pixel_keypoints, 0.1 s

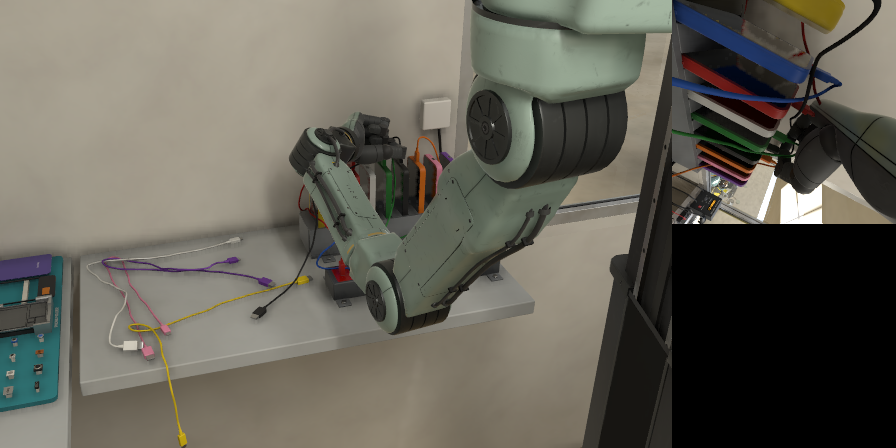R 128 -149 1496, 92 2 40, -35 -43 83, 0, tips 23 49 130, 25 62 131, 8 54 75, -14 52 67. Camera 1612, -1 -88 -47

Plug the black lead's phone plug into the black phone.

R510386503568393503564387503t505530477i507472476m500500500r500500500
